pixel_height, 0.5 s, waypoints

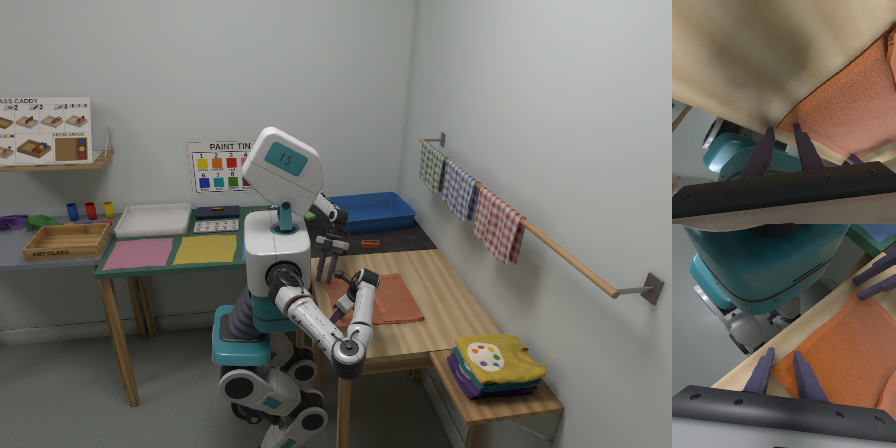R 22 1006 1305, -36 86 35, 62 -6 78, 35. L -26 1006 1554, -21 86 -46, 86 -6 -51, 35. Base. Camera 1024, 1 44 90, 100 -2 0

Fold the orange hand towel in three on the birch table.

R336318016501501498483 L324280016499499498483
